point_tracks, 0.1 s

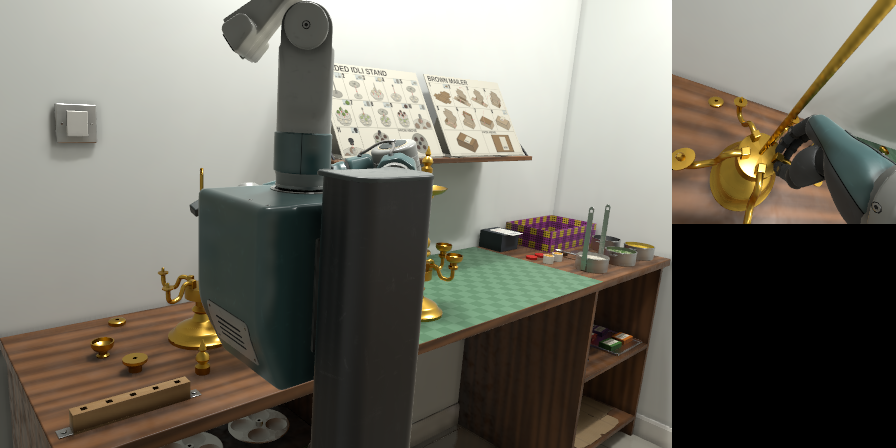R -277 120 1255, -22 96 16, -39 -24 89, 8, tips 14 35 124, 22 58 124, 5 56 125, -10 43 56, -22 42 51. Base. Camera 534, 5 -98 -21
0: (224.4, 225.1, 1.236)
1: (216.0, 277.2, 1.242)
2: (213.7, 273.4, 1.267)
3: (0.014, 0.035, 0.124)
4: (0.022, 0.058, 0.124)
5: (0.005, 0.056, 0.125)
6: (-0.010, 0.043, 0.056)
7: (-0.022, 0.042, 0.051)
base: (0.000, 0.000, 0.000)

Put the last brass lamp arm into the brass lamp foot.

0: (224.3, 225.8, 1.236)
1: (216.2, 278.1, 1.242)
2: (213.8, 274.0, 1.269)
3: (0.014, 0.034, 0.124)
4: (0.022, 0.059, 0.124)
5: (0.005, 0.057, 0.125)
6: (-0.011, 0.043, 0.056)
